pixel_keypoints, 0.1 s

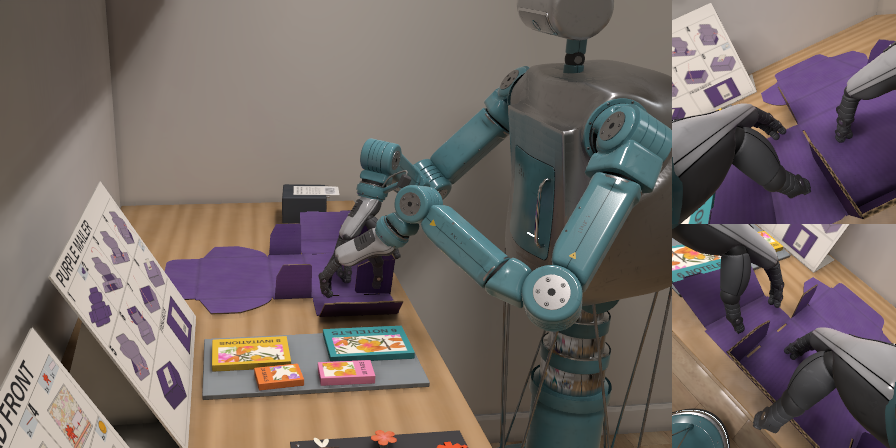R 73 84 1583, 36 91 20, -89 40 -21, 96, tips 15 -8 122, 21 106 124, 4 107 126. L 33 117 1478, -4 78 63, 98 -9 17, 78, tips 15 -2 124, 21 -95 125, 4 -95 125. Base. Camera 627, 2 -95 -32

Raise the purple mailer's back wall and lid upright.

R513486503558547502512581505t498502500i500500500m498498501 L516520485538576494491591494t500497500i500502500m500504500 B500500500
